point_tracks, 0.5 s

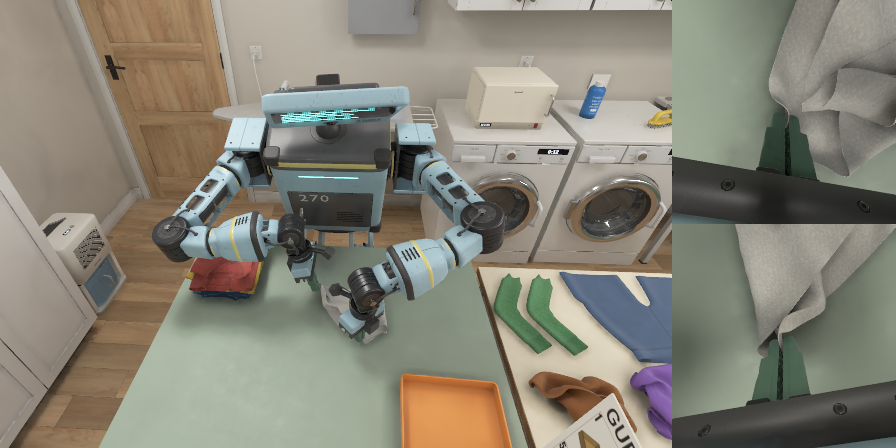R -61 178 1100, 26 77 58, -7 62 -78, 2. L 62 294 1002, -3 72 69, 76 -43 48, 2. Base. Camera 869, -1 -78 -62
0: (300.9, 254.7, 1.030)
1: (314.3, 281.7, 1.109)
2: (313.5, 287.3, 1.092)
10: (361.9, 308.8, 0.919)
11: (361.3, 332.1, 1.007)
12: (355.3, 336.8, 0.997)
base: (0.000, 0.000, 0.000)

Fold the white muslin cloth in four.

0: (298.2, 252.1, 1.009)
1: (312.2, 280.2, 1.087)
2: (311.4, 285.4, 1.071)
10: (365.3, 297.9, 0.886)
11: (363.3, 322.8, 0.975)
12: (357.7, 327.6, 0.964)
